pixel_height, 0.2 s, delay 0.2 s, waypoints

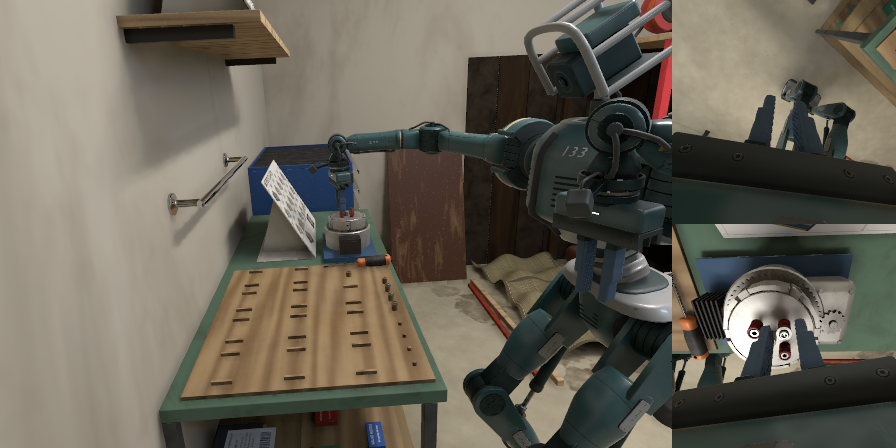R -2 389 1408, 1 100 -1, -25 1 97, 26. L 329 269 519, 1 100 0, -45 1 90, 21. Base. Camera 536, -1 30 95, 100 5 0

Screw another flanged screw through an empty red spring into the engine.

R340202159500500500495 L594286266500500500500 B500500500
